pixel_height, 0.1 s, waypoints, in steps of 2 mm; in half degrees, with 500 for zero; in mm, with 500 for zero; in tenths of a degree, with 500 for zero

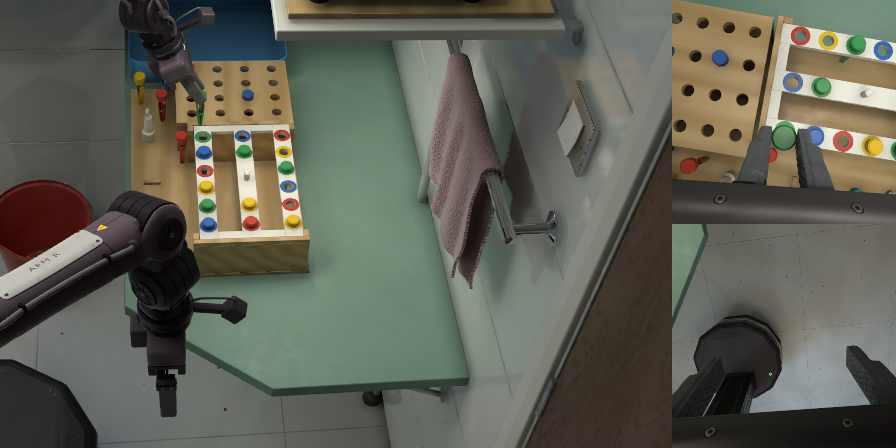R -106 1254 799, 0 100 0, 10 0 -99, 110. L -121 1368 1467, 42 90 9, 21 0 -98, 21. Base. Camera 2317, 7 76 65, 100 -9 0

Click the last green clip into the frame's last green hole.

R166369531500500500500 L199092475500500499479 B500499500
